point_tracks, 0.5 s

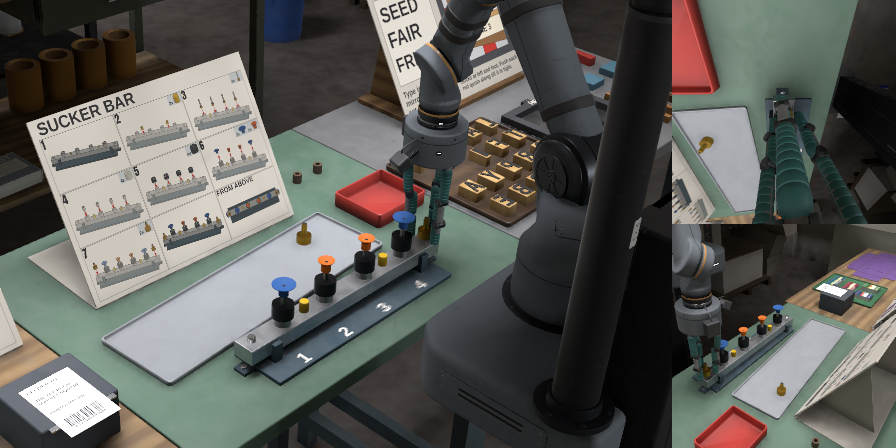R 149 7 1848, -5 85 53, 100 3 4, 34. Camera 1046, 5 -85 -53
0: (431.7, 163.9, 1.784)
1: (408.6, 227.0, 1.847)
2: (441.4, 227.9, 1.849)

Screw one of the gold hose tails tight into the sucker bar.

0: (432.0, 163.8, 1.784)
1: (419.3, 235.3, 1.827)
2: (431.6, 220.0, 1.869)
